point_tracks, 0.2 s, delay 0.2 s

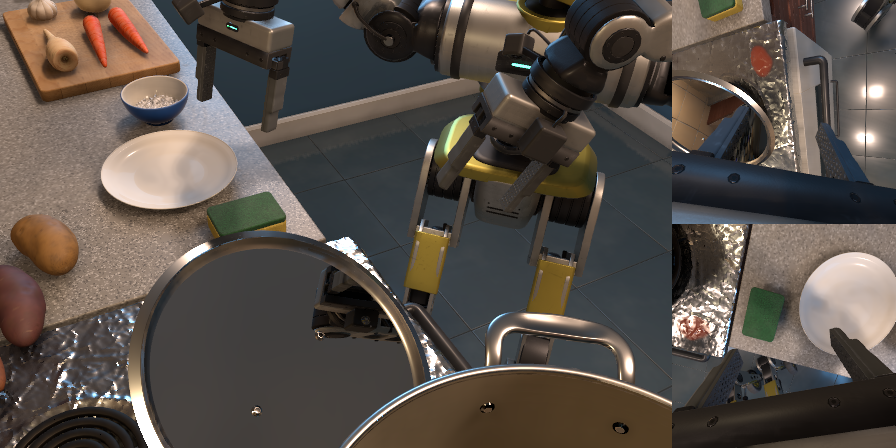R -127 -151 889, -18 83 54, -82 -43 38, 97. L 158 -40 767, -45 68 58, 89 29 35, 75. Camera 638, 3 -76 -65
0: (246.0, 11.9, 0.825)
1: (271.5, 121.8, 0.867)
2: (201.3, 88.6, 0.911)
10: (546.7, 101.5, 0.697)
11: (513.3, 199.8, 0.783)
12: (442.6, 173.2, 0.750)

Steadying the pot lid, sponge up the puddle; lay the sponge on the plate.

0: (268.3, 34.2, 0.841)
1: (277.2, 143.9, 0.871)
2: (219.5, 105.8, 0.925)
10: (556.6, 140.9, 0.719)
11: (495.1, 225.9, 0.799)
12: (449.5, 203.1, 0.749)
